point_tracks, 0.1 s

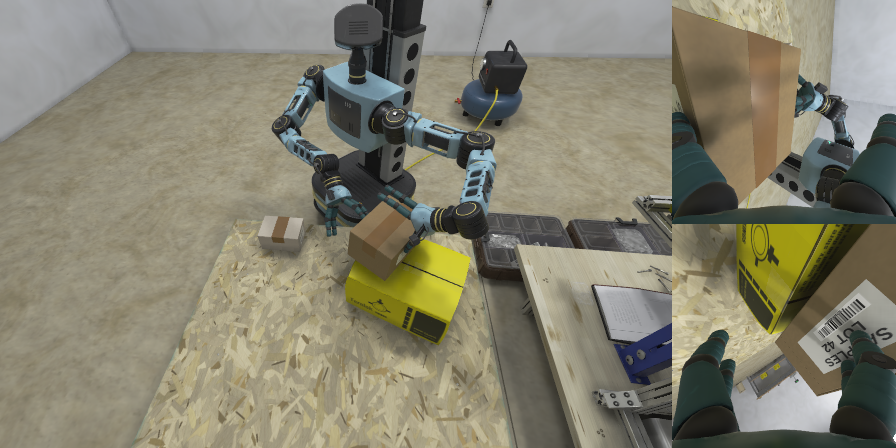R 38 6 1015, 32 94 -12, 81 -34 -48, 112, tips 19 -66 131, 19 75 127, -19 74 128, -19 -66 131. L 163 -10 878, -66 -1 75, -45 -79 -41, 112, tips 19 95 113, 19 -94 113, -19 -96 111, -19 95 113. Camera 1004, -3 -66 -75
0: (334.9, 190.9, 1.030)
1: (330.6, 231.4, 1.047)
2: (363.9, 217.9, 0.984)
3: (0.019, -0.066, 0.131)
4: (0.019, 0.075, 0.127)
5: (-0.019, 0.074, 0.128)
6: (-0.019, -0.066, 0.131)
10: (430.4, 219.4, 0.788)
11: (383.5, 200.3, 0.851)
12: (401.1, 237.4, 0.905)
13: (0.019, 0.095, 0.113)
14: (0.019, -0.094, 0.113)
15: (-0.019, -0.096, 0.111)
16: (-0.019, 0.095, 0.113)

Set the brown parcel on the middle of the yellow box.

0: (338.3, 194.8, 1.038)
1: (333.4, 234.8, 1.056)
2: (366.9, 222.2, 0.993)
4: (0.019, 0.074, 0.128)
5: (-0.019, 0.076, 0.127)
10: (428.3, 223.1, 0.805)
11: (382.7, 202.6, 0.864)
12: (398.5, 238.9, 0.922)
14: (0.019, -0.087, 0.118)
15: (-0.019, -0.083, 0.121)
